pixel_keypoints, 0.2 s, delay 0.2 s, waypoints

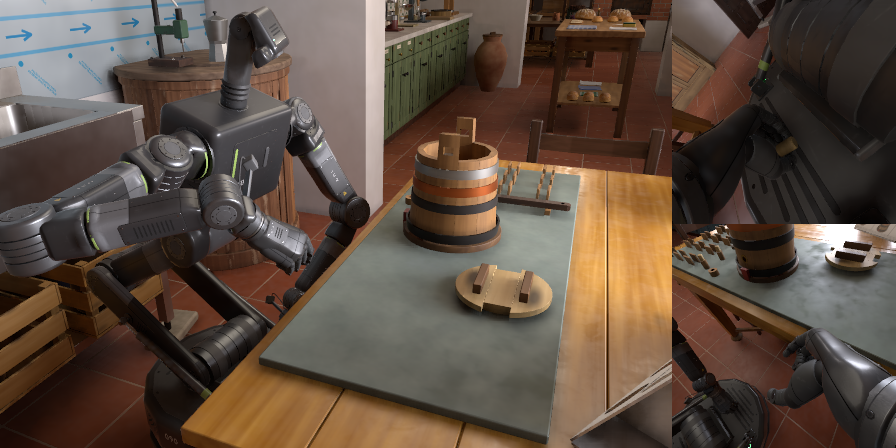R -95 63 1086, -6 47 88, 98 20 -4, 39, tips 15 10 125, 15 83 126, 6 43 74, -10 40 66, -21 39 60. L -187 428 1618, 2 91 41, 67 -32 67, 28, tips 15 -25 124, 21 -67 125, 4 -68 125, -12 -68 122, -28 -71 110. Base. Camera 1315, -2 -91 -41

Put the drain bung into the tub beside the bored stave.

R450504501435542501467553500t500500500i500500500m500501500r500500500l500501499 L432667500440713498430723502t500495500i500505500m500505500r500505500l500506500 B500500500
